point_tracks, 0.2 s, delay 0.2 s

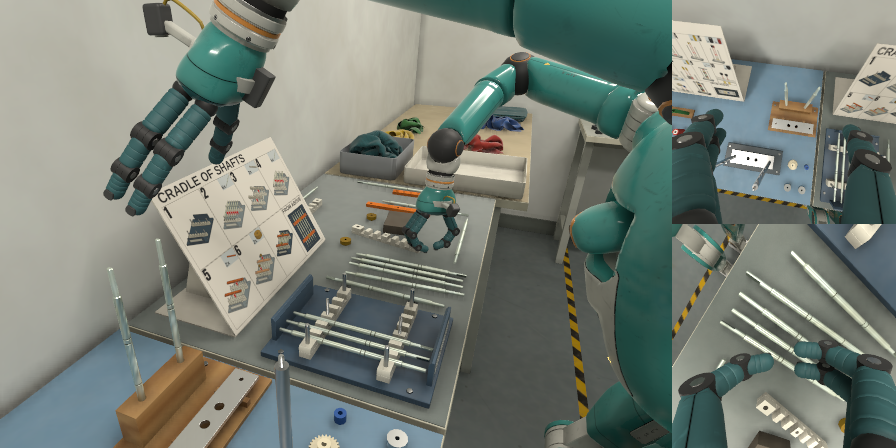R 209 59 996, -8 95 32, -95 3 -32, 19, tips 0 -19 130, 12 18 131, -12 18 130. L -155 -54 441, -51 72 46, 28 -37 89, 126, tips 0 75 146, 12 -74 146, -12 -74 146. Base. Camera 554, 1 -90 -43
0: (436.0, 197.7, 0.958)
1: (435.7, 248.7, 1.002)
2: (420.3, 249.5, 0.990)
3: (0.000, -0.019, 0.130)
4: (0.012, 0.018, 0.131)
5: (-0.012, 0.018, 0.130)
10: (227.2, 60.8, 0.386)
11: (216.5, 151.8, 0.506)
12: (128.4, 190.8, 0.377)
13: (0.000, 0.075, 0.146)
14: (0.012, -0.074, 0.146)
15: (-0.012, -0.074, 0.146)
base: (0.000, 0.000, 0.000)

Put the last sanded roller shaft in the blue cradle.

0: (455.4, 187.2, 1.038)
1: (456.1, 234.4, 1.084)
2: (440.0, 233.5, 1.085)
5: (-0.012, 0.017, 0.130)
10: (227.3, 60.6, 0.386)
11: (216.5, 151.7, 0.506)
12: (128.4, 190.5, 0.377)
15: (-0.012, -0.074, 0.147)
